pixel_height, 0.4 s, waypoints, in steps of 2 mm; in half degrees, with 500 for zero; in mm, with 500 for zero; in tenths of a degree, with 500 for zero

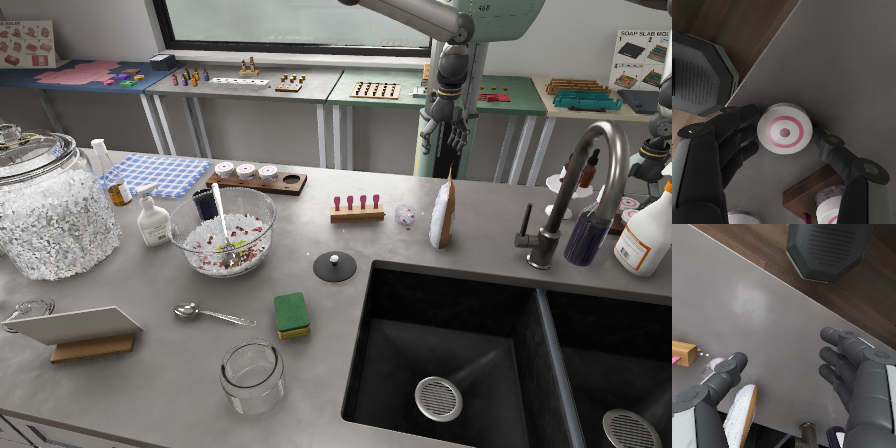R 291 540 1046, 0 100 0, 93 0 37, 78, tips 0 -50 145, 23 46 147, 0 46 147, -23 47 147. L 814 670 933, 1 100 1, 41 1 -91, 58, tips 0 39 145, 23 -35 147, 0 -36 146, -23 -35 146. Base. Camera 1597, -2 62 79, 100 3 0

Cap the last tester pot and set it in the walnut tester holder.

R441145528500500500501t500500500i500500500m500500500r500500500 L628200464500501500499t500499500i500507500m500500501r500507500 B500500500
